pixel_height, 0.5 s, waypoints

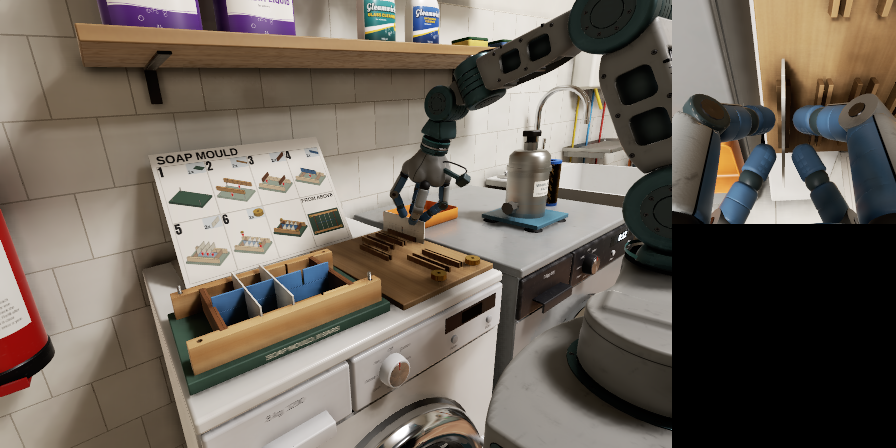R 171 246 815, -21 95 24, -95 -26 17, 27, tips 0 -23 157, 23 0 157, 0 23 157, -23 0 157. Base. Camera 327, -2 30 95, 100 7 0

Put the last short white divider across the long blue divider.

R412219064500500500498t500502500i498500500m500498500r502500500 B500500500
